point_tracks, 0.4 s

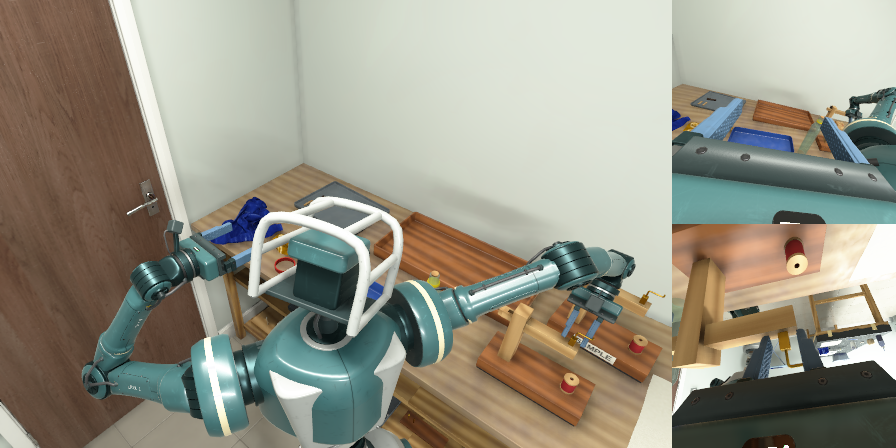R 595 283 1105, -47 88 6, 75 43 -50, 35. L -209 32 980, 71 -37 59, 70 38 -61, 110. Base. Camera 1944, -1 -80 -61
0: (597.9, 294.6, 1.098)
1: (562.6, 330.4, 1.119)
2: (585.1, 342.8, 1.091)
10: (191.6, 260.7, 0.909)
11: (258.2, 249.7, 0.941)
12: (224.5, 226.5, 1.019)
base: (0.000, 0.000, 0.000)

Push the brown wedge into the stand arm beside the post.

0: (603.6, 284.4, 1.096)
1: (568.1, 320.4, 1.117)
2: (590.7, 332.6, 1.090)
10: (191.7, 260.7, 0.909)
11: (258.3, 249.8, 0.941)
12: (224.6, 226.5, 1.020)
